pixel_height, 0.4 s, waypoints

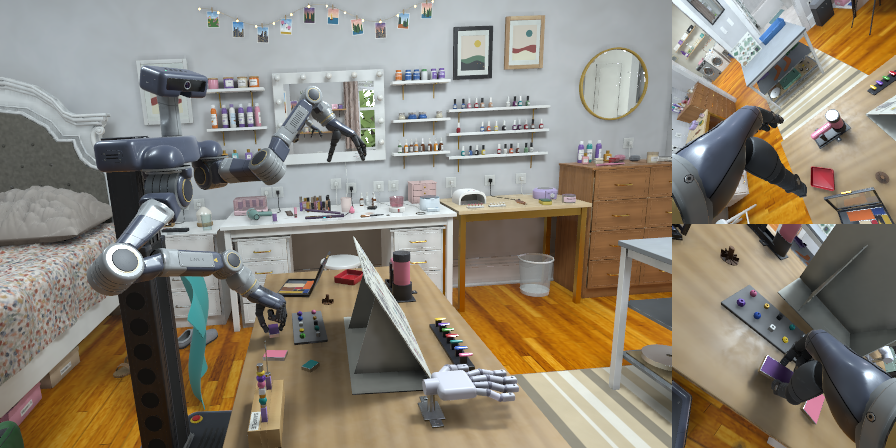R -206 559 1204, 0 100 0, 98 0 21, 14, tips 15 27 124, 15 66 125, 7 44 66, -10 40 59, -21 40 53. L 30 109 1578, 0 100 0, -100 0 0, 96, tips 15 12 123, 21 -106 124, 4 -106 125, -13 -107 122, -28 -104 102. Base. Camera 595, -1 21 98, 100 5 0

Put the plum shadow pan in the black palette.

R270307059503473501486t500508498i501493499m500500497r500501498l500501498 L345157486500500500500 B500500500
